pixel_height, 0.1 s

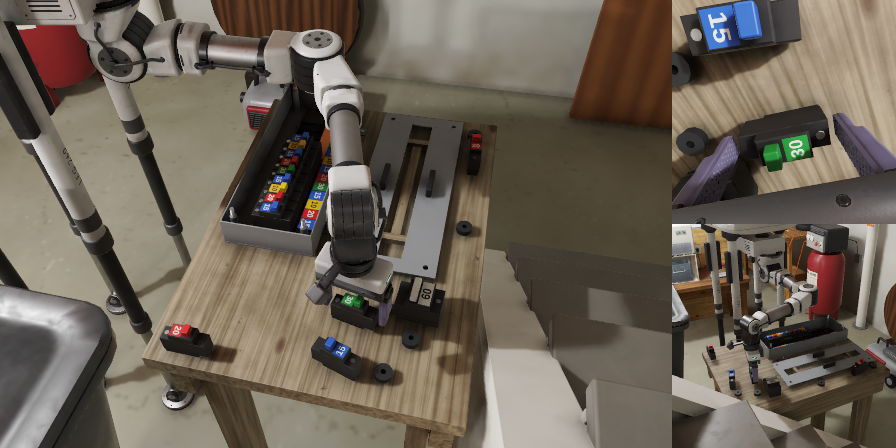R 2 814 548, 1 100 0, -91 0 42, 90. Base. Camera 856, -3 74 67, 100 4 0

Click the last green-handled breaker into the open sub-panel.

R354312024500501500475 B500500500
